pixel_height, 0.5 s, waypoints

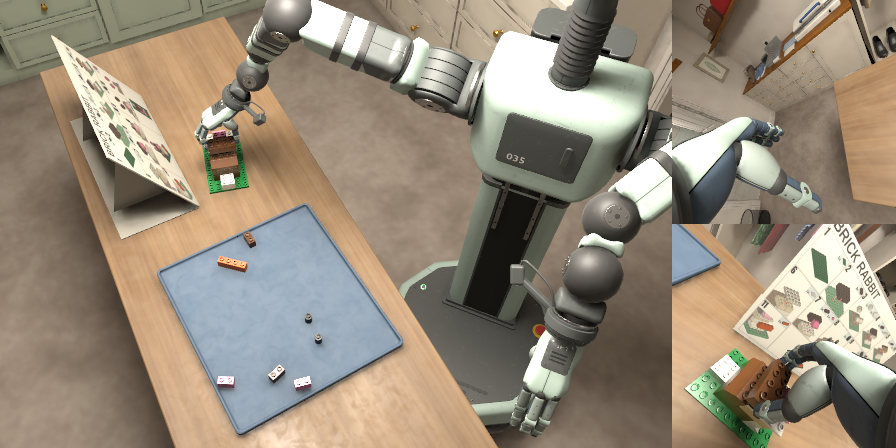R -266 1178 1065, 1 100 0, -98 1 -21, 57, tips 14 4 105, 20 74 105, 6 74 105, -9 36 47. L 269 890 345, 0 100 0, 41 0 91, 81, tips 13 10 103, 18 -89 104, 3 -89 105, -11 -90 102. Base. Camera 1280, 0 82 58, 100 0 0

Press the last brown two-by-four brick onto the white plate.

R219139099498500501485t503538492i499480498m500482497r500500500 L527390390 B500500500
